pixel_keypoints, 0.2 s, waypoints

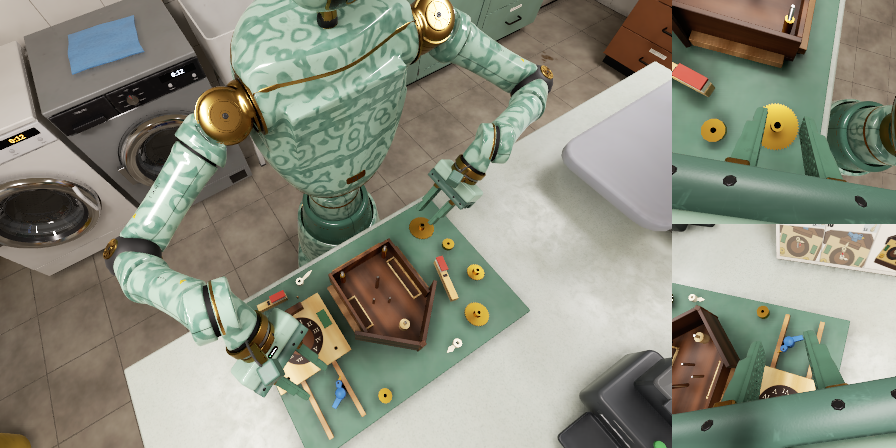R -42 250 556, 59 65 49, -54 76 -37, 40. L 219 -26 814, -47 65 60, -53 -75 41, 34. Base. Camera 808, -7 -47 -88

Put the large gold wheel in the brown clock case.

R423674502484702501463753501 L621432514581475514595500513 B500500500
